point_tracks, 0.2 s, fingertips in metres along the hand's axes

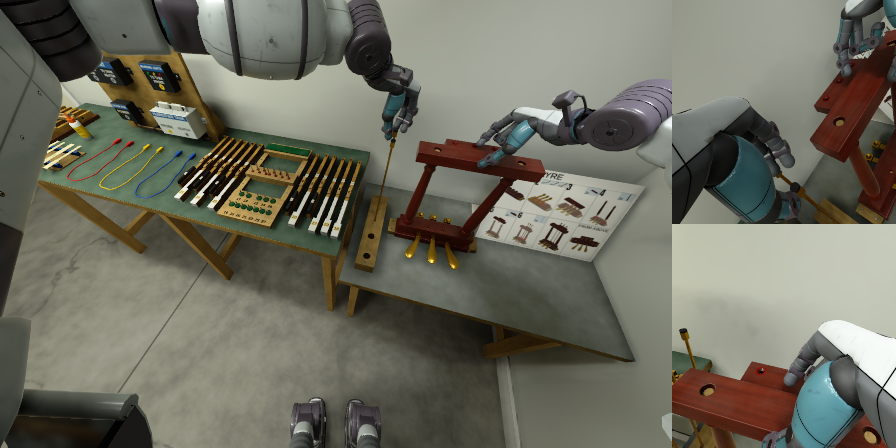R 396 -196 599, -44 37 82, 29 -81 51, 42, tips 21 14 153, 21 99 154, 9 55 80. L 161 -259 608, 6 56 82, -72 60 -35, 30, tips 22 -33 154, 33 -83 155, 9 -83 155. Base. Camera 788, 0 -59 -81
0: (535.6, 115.7, 0.501)
1: (483.6, 157.5, 0.583)
2: (482.4, 142.5, 0.615)
3 thumb: (0.021, 0.014, 0.153)
4 index: (0.021, 0.099, 0.154)
5 middle: (0.009, 0.055, 0.080)
10: (402.5, 79.4, 0.509)
11: (388.4, 131.8, 0.599)
12: (399.9, 123.6, 0.616)
13 thumb: (0.022, -0.033, 0.154)
14 index: (0.033, -0.083, 0.155)
15 middle: (0.009, -0.083, 0.155)
base: (0.000, 0.000, 0.000)

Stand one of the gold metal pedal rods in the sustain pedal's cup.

0: (546.6, 102.2, 0.495)
1: (493.5, 148.0, 0.571)
2: (489.8, 132.6, 0.609)
3 thumb: (0.022, 0.012, 0.153)
4 index: (0.021, 0.105, 0.155)
5 middle: (0.009, 0.055, 0.089)
10: (402.0, 80.0, 0.509)
11: (388.1, 132.2, 0.600)
12: (399.6, 124.0, 0.617)
13 thumb: (0.021, -0.033, 0.153)
